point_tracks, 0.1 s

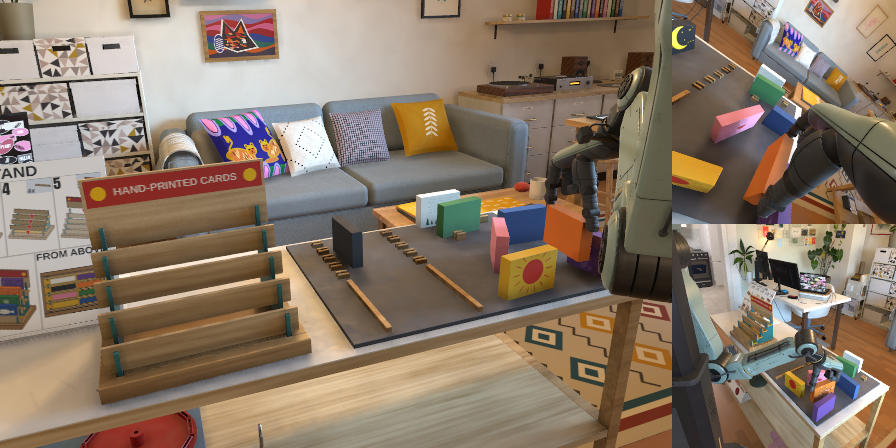R 443 -24 996, 4 93 35, -23 -34 91, 73, tips 19 -8 149, 20 114 150, 8 55 76, -13 52 67. Base. Camera 469, -4 -94 -35
0: (576.6, 148.1, 0.953)
1: (585.0, 218.5, 0.953)
2: (553.9, 203.0, 1.038)
3: (0.019, -0.008, 0.149)
4: (0.020, 0.114, 0.150)
5: (0.008, 0.055, 0.076)
6: (-0.013, 0.052, 0.067)
base: (0.000, 0.000, 0.000)

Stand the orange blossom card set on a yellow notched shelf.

0: (577.0, 145.0, 0.951)
1: (582.7, 214.2, 0.958)
2: (556.5, 201.6, 1.029)
3: (0.020, 0.019, 0.153)
4: (0.021, 0.086, 0.152)
5: (0.008, 0.054, 0.076)
